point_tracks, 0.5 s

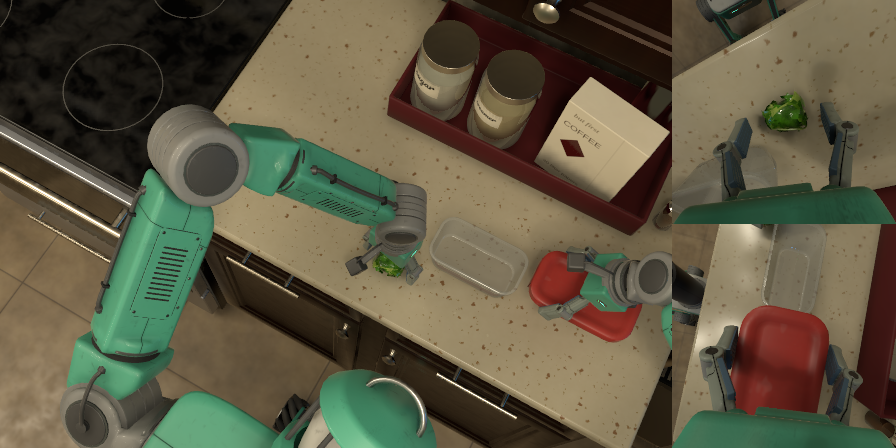R 357 94 1222, -44 7 89, 49 -82 31, 97. L 95 63 1319, -1 36 93, -75 -62 23, 82. Base. Camera 1287, 1 -35 -94
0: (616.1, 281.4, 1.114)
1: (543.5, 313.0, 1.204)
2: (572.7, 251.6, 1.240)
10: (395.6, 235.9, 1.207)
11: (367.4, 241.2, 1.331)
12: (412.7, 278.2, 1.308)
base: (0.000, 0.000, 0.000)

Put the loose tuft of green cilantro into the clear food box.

0: (616.0, 281.4, 1.114)
1: (544.6, 310.6, 1.205)
2: (571.6, 253.9, 1.238)
10: (394.7, 239.6, 1.223)
11: (366.9, 244.4, 1.347)
12: (411.6, 281.0, 1.324)
